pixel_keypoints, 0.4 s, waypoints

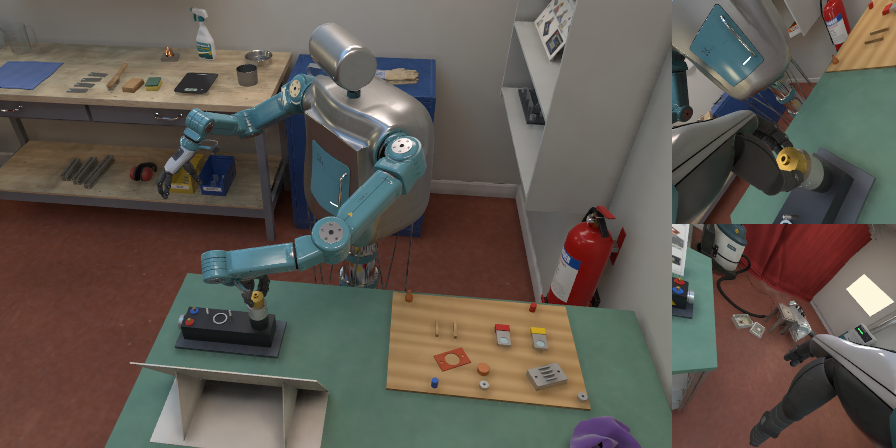R -489 -113 1772, 1 77 64, -83 37 -43, 96, tips 15 -12 123, 21 106 124, 4 106 125. L -215 197 1501, 2 77 64, -48 57 -67, 32, tips 17 -24 124, 24 -69 125, 6 -71 125. Base. Camera 1283, -1 -77 -64

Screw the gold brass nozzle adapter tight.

R339398500 L414559501414619498424596503t500501500i500498500m500498500 B500500500
